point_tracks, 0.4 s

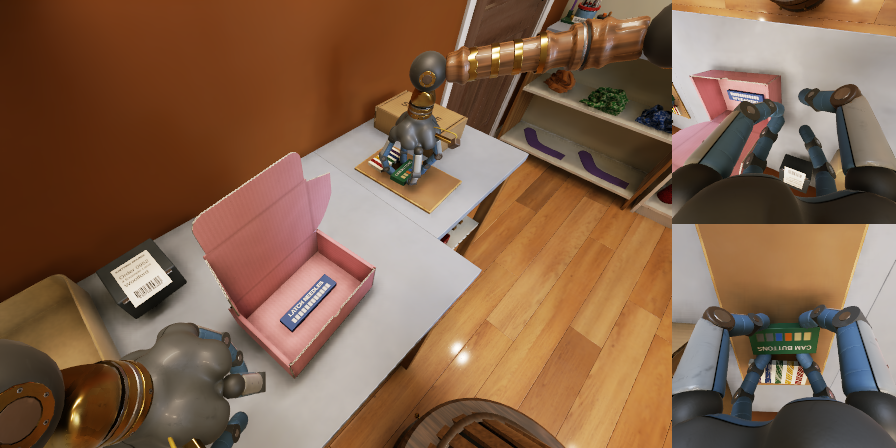R 209 -159 903, 1 64 77, -100 3 -1, 64, tips 0 -41 178, 43 -1 178, -1 43 178, -45 1 178. L -133 217 415, 23 40 89, 11 90 -43, 35, tips 0 42 181, 13 0 179, 0 -13 179, -49 1 183. Base. Camera 623, -1 -64 -77
0: (413.8, 133.4, 0.811)
1: (420.5, 168.3, 0.904)
2: (391.8, 169.2, 0.903)
3: (0.000, -0.041, 0.178)
4: (0.043, -0.001, 0.178)
5: (-0.001, 0.043, 0.178)
6: (-0.045, 0.001, 0.178)
10: (173.8, 391.9, 0.308)
11: (235.4, 407.2, 0.403)
12: (236.7, 361.5, 0.427)
13: (0.000, 0.042, 0.181)
14: (0.013, 0.000, 0.179)
15: (0.000, -0.013, 0.179)
16: (-0.049, 0.001, 0.183)
base: (0.000, 0.000, 0.000)

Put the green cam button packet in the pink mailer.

0: (415.9, 122.8, 0.786)
1: (419.9, 159.8, 0.879)
2: (395.7, 160.5, 0.878)
3: (0.000, -0.031, 0.175)
4: (0.031, 0.001, 0.174)
5: (0.001, 0.029, 0.174)
6: (-0.031, -0.001, 0.174)
10: (173.7, 391.9, 0.309)
11: (235.4, 406.7, 0.404)
12: (236.6, 361.7, 0.427)
15: (0.000, -0.012, 0.179)
